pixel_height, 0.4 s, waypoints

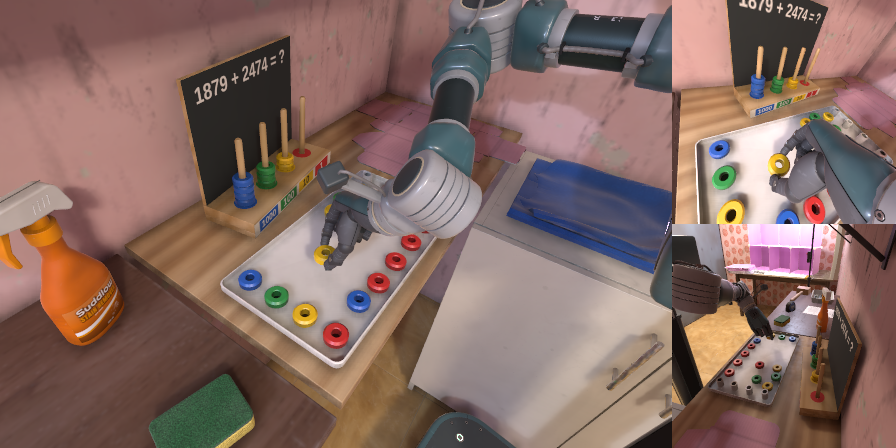R 13 393 394, -36 93 -6, -15 1 99, 19, tips 15 23 124, 15 70 125, 7 43 66, -9 40 59, -21 40 53. Camera 457, 4 65 76, 100 -6 0

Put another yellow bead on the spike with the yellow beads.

R319192106499510500485t501506499i501494499m500501500r499501500l500500500
